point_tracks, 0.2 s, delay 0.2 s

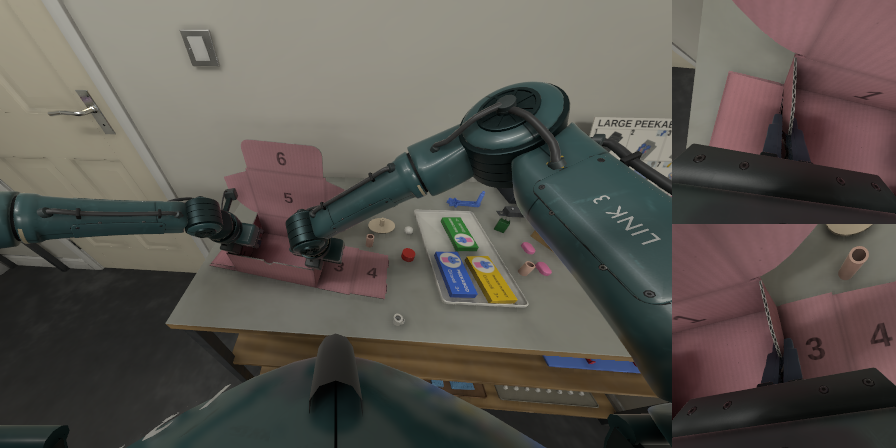R -29 85 583, 11 34 94, 97 16 -17, 2. L -226 51 619, 12 30 95, 97 15 -17, 7. Base. Head 0 43. Camera 482, 0 -73 -68
0: (314.7, 244.1, 0.471)
1: (319.5, 254.8, 0.585)
2: (327.8, 256.4, 0.582)
10: (228.7, 229.4, 0.506)
11: (257.9, 242.2, 0.617)
12: (248.9, 240.6, 0.622)
base: (0.000, 0.000, 0.000)
head: (-0.001, 0.751)

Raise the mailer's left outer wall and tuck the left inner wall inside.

0: (315.5, 246.3, 0.475)
1: (320.6, 256.6, 0.589)
2: (328.0, 258.0, 0.585)
10: (227.5, 229.7, 0.510)
11: (260.0, 243.2, 0.619)
12: (244.8, 240.6, 0.627)
head: (0.002, 0.751)
